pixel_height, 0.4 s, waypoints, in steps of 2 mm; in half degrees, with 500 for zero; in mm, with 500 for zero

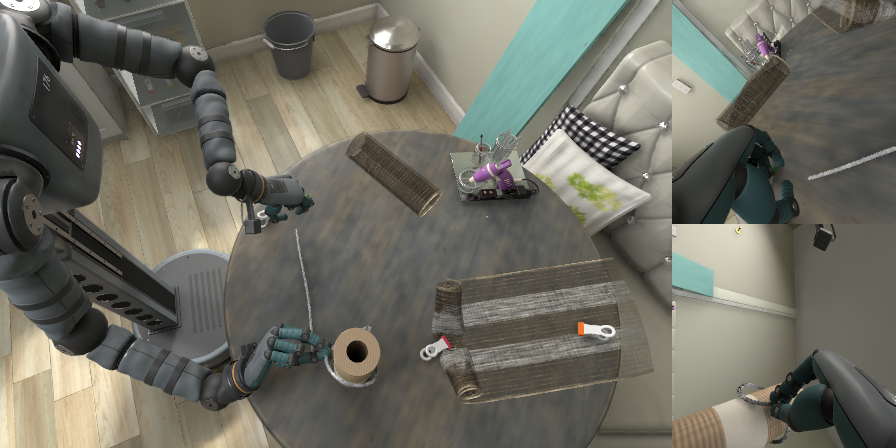R -22 671 106, 99 -9 -11, 0 -74 68, 0, tips 15 36 126, 24 48 125, 7 51 126, -10 43 56, -22 41 51. L -103 780 421, 0 100 0, -92 1 -39, 9, tips 17 -30 106, 18 -64 108, 6 -44 74, -10 -41 66, -21 -39 59. Camera 1595, 0 89 46, 100 0 0

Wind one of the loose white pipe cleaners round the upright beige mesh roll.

R323350458540505500500t501519493i497493498m499493496r500499500l500500500 L291215408500500500501t500500500i500500500m500500500r500500500l501500500
